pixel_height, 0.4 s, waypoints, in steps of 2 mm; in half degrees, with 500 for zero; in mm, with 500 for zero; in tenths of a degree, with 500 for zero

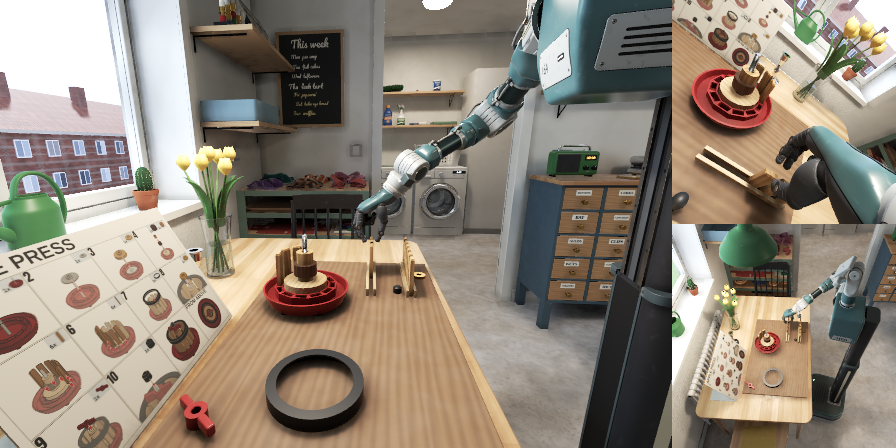R 95 255 867, 0 100 -1, -99 0 12, 21, tips 14 29 125, 23 65 125, 7 64 125, -10 40 66, -21 39 59. Base. Camera 1136, 0 24 97, 100 1 0

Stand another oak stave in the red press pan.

R370246428500501500500t500500500i500500500m500500500r500500500l500500500 B499500500
